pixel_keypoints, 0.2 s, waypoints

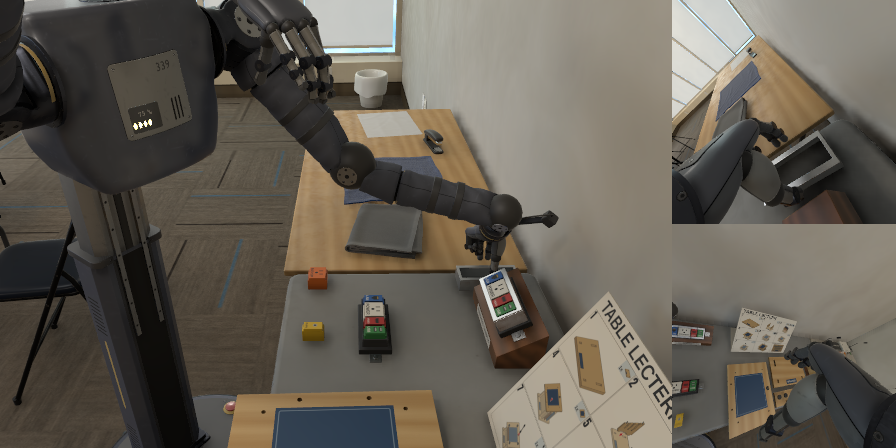R -58 -186 737, 2 87 50, 79 29 -54, 96, tips 15 -12 123, 21 106 124, 4 106 125, -13 107 122, -28 104 102. L 349 94 1278, 3 87 50, -2 50 -87, 71, tips 15 -4 124, 24 -89 126, 6 -89 126, -9 -40 66, -21 -39 60. Base. Camera 1517, -2 -87 -50

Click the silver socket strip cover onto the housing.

R449146500 L656498504654582504646549504t500500500i500500500m500500500r500500500l500500500 B500500500
